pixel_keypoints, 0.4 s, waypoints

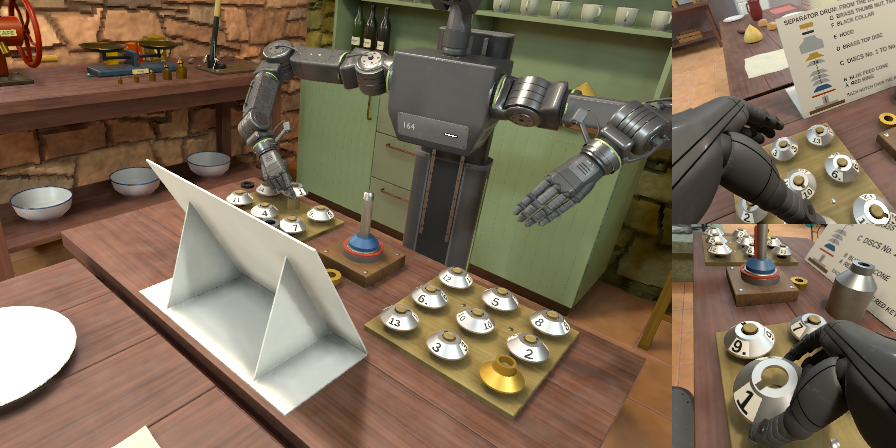R -115 -91 1330, 46 76 46, 12 45 -88, 44, tips 13 1 105, 13 79 106, 6 37 56, -8 34 51, -17 33 46. L 342 -34 873, -43 60 68, 67 -29 68, 81, tips 13 10 103, 18 -89 104, 3 -90 105, -11 -90 102, -24 -88 86. Base. Camera 1346, 8 -89 -45

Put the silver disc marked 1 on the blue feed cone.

R446360441471416436470427443t500512500i501489501m500500498r500500498l500500498 L746399501704459500681481500 B500500500
